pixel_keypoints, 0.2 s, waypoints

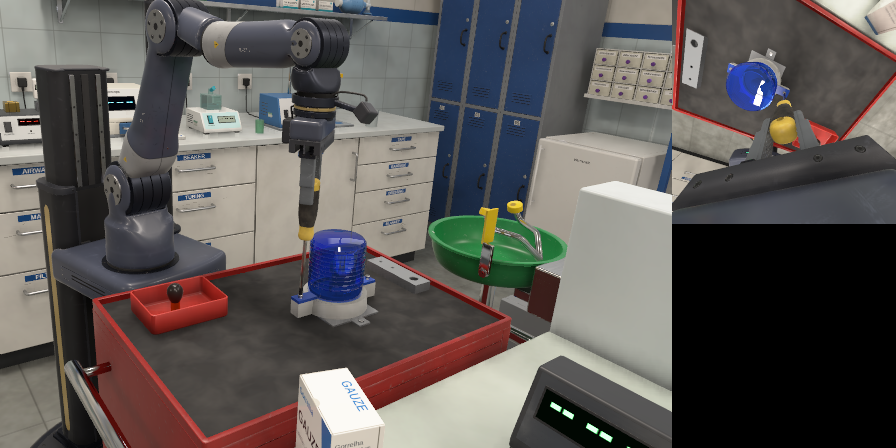R -41 -48 904, -7 94 33, -18 32 -93, 31. Camera 1358, 7 -94 -33

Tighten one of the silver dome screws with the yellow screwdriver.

R477341499480452490462459508
